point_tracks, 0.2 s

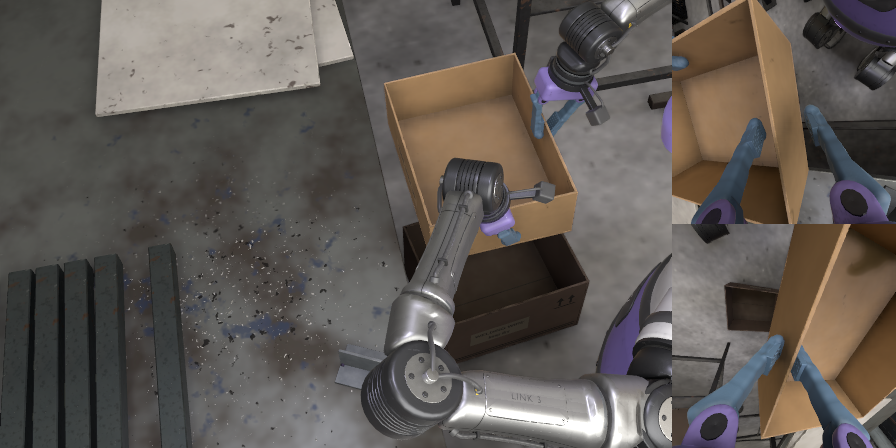R 343 -159 1521, -14 59 80, -97 8 -23, 3. L 258 -9 1431, 35 21 91, 31 90 -32, 50. Camera 2093, -9 -55 -83
0: (568.4, 74.9, 1.425)
1: (549.6, 126.4, 1.523)
2: (536.6, 127.2, 1.518)
10: (485.7, 199.2, 1.321)
11: (509.5, 237.3, 1.419)
12: (493.1, 197.0, 1.442)

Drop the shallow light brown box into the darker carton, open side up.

0: (568.9, 74.5, 1.424)
1: (548.9, 126.1, 1.522)
2: (537.5, 126.8, 1.517)
10: (486.1, 192.5, 1.306)
11: (510.1, 231.5, 1.404)
12: (493.5, 190.9, 1.426)
